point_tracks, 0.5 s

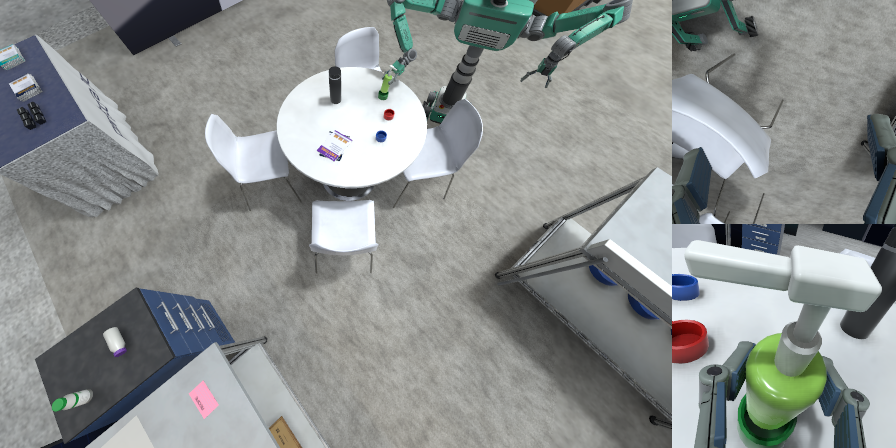R 347 -985 1738, -71 70 9, -66 -70 28, 50. L 1155 -820 1486, 3 35 94, 92 35 -16, 116. Base. Camera 2160, -3 -35 -94
0: (398.4, 65.8, 1.727)
1: (389.3, 81.9, 1.728)
2: (382.0, 76.3, 1.748)
10: (547.8, 63.6, 1.374)
11: (544.6, 85.9, 1.475)
12: (520.3, 79.8, 1.497)
base: (0.000, 0.000, 0.000)

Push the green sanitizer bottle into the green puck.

0: (398.0, 67.7, 1.740)
1: (388.4, 83.2, 1.742)
2: (382.1, 78.4, 1.760)
10: (547.8, 63.5, 1.374)
11: (544.6, 85.9, 1.475)
12: (520.3, 79.7, 1.497)
